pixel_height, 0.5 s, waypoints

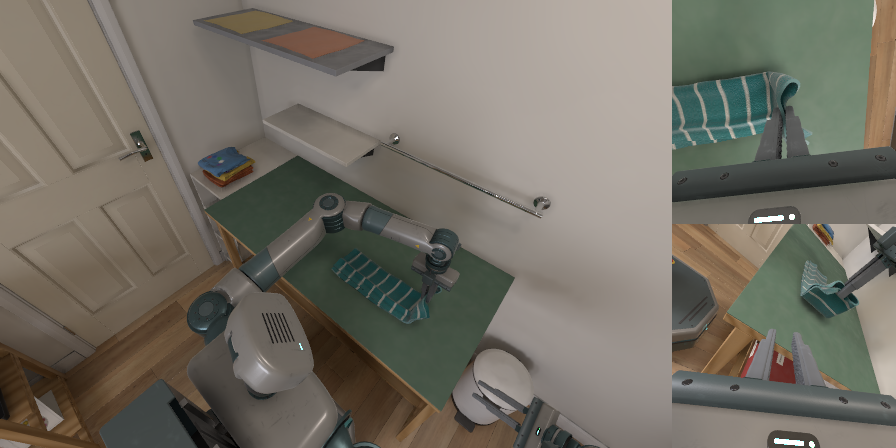R 419 919 230, -55 47 70, 48 -51 72, 26. L 314 883 501, 6 100 -5, 74 -7 -66, 7. Base. Camera 995, 1 73 68, 100 -2 0

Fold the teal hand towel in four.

R480390075 L422289131495500495499
